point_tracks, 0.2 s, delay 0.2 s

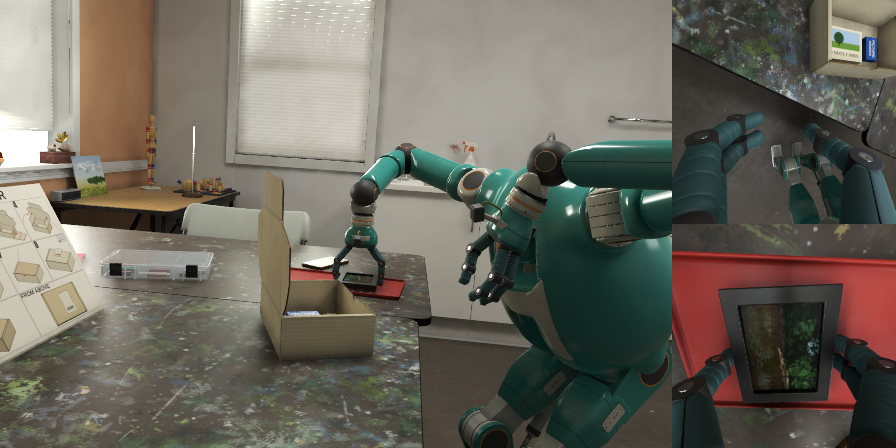R 61 148 1554, -6 99 14, -99 -8 11, 101, tips 0 -60 146, 12 58 147, -12 58 147. L 232 104 956, -45 85 28, -19 -40 90, 43, tips 0 31 146, 12 -30 146, -12 -29 146. Base. Camera 1144, 6 -99 -15
0: (360.3, 234.0, 1.537)
1: (379.4, 279.1, 1.547)
2: (335.3, 275.1, 1.561)
3: (0.000, -0.060, 0.146)
4: (0.012, 0.058, 0.147)
5: (-0.012, 0.058, 0.147)
10: (510.8, 224.2, 0.922)
11: (465.3, 275.4, 0.984)
12: (480.6, 294.0, 0.927)
13: (0.000, 0.031, 0.146)
14: (0.012, -0.030, 0.146)
15: (-0.012, -0.029, 0.146)
base: (0.000, 0.000, 0.000)

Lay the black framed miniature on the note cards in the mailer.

0: (354.0, 212.9, 1.495)
1: (370.9, 258.9, 1.509)
2: (331.0, 255.8, 1.516)
3: (0.000, -0.047, 0.147)
4: (0.012, 0.047, 0.148)
5: (-0.012, 0.047, 0.148)
10: (511.0, 224.1, 0.922)
11: (465.4, 275.3, 0.984)
12: (480.7, 293.9, 0.927)
13: (0.000, 0.031, 0.145)
14: (0.012, -0.029, 0.146)
